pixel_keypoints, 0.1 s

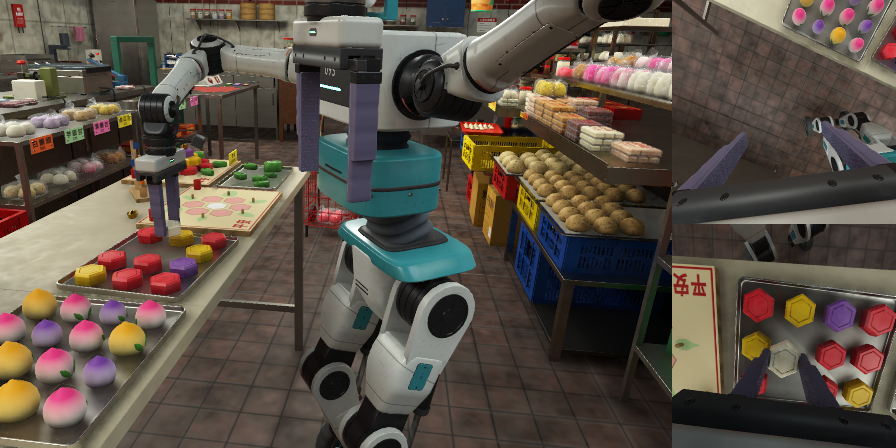R -376 5 1155, -2 94 33, -21 32 -92, 50. L -5 -57 591, -3 94 34, -42 -32 85, 128. Base. Camera 467, 2 -94 -34

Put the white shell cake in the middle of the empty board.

R337404539349473534334486542 L497260502471403501524449501 B500500500
